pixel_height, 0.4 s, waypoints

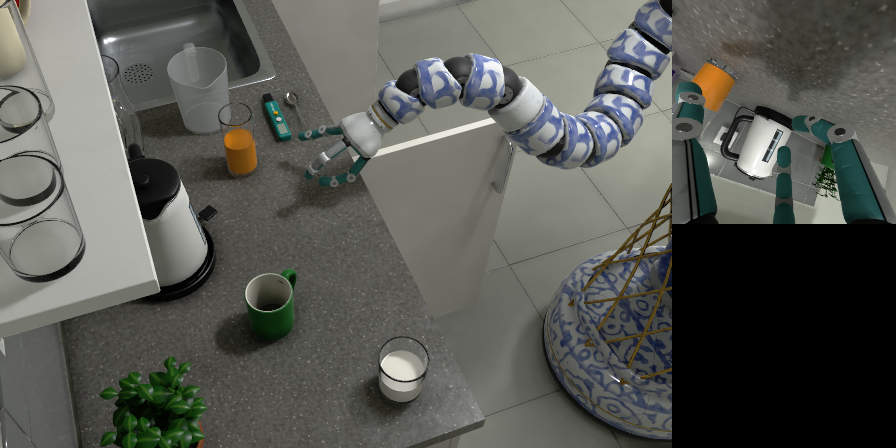R -43 1067 974, -74 62 -28, 35 0 -94, 85, tips 0 -98 139, 16 10 146, -30 17 147. Camera 1143, -1 78 62, 100 1 0

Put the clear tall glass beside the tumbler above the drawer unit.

R277145071498501503499i500500501m501500501
